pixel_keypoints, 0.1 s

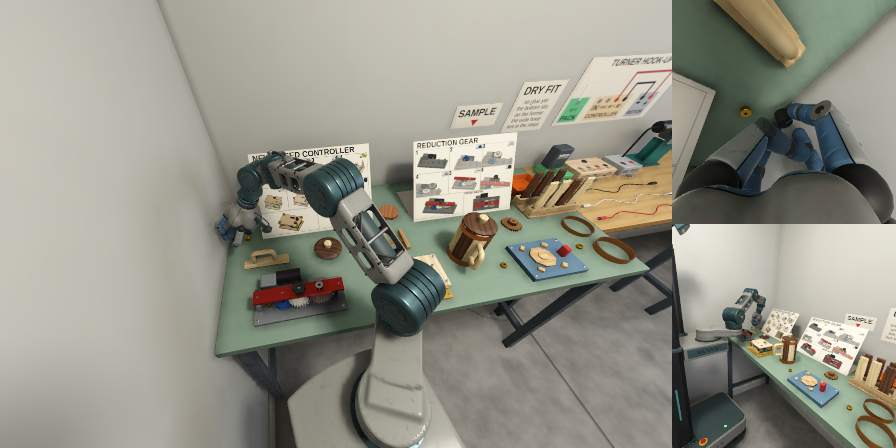R -331 46 831, -43 68 60, -89 -19 -42, 0, tips 0 29 121, 20 0 160, 0 30 158, -19 0 160. Base. Camera 699, 0 -70 -71

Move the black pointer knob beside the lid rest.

R407470469408510483399508479i497500498r503500498 B500500500
